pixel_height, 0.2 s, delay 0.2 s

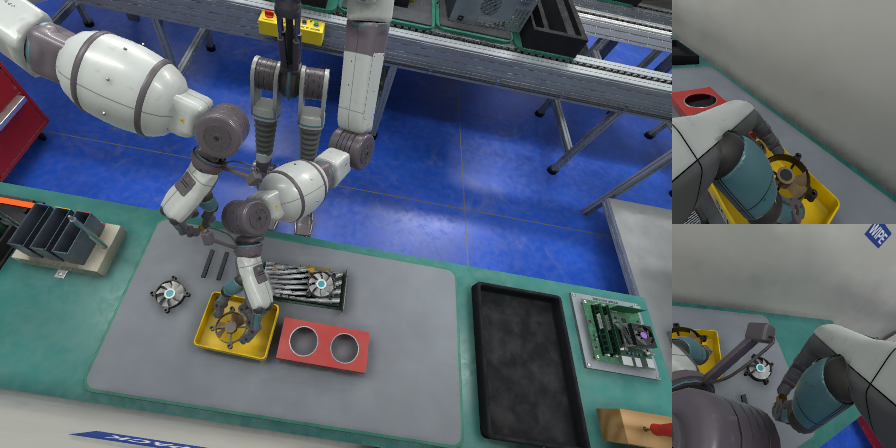R -226 700 356, 0 100 0, -78 0 -63, 0, tips 21 43 153, 24 72 155, 9 56 79. L -141 813 165, -45 72 -53, -76 0 64, 43, tips 22 -14 153, 22 -100 155, 9 -56 79. Camera 888, 11 87 48, 99 -12 0

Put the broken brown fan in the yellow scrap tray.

R199225189500500500499t501513496i502488496m500500500 L235328037500493500485t501481498i502518498m500501501
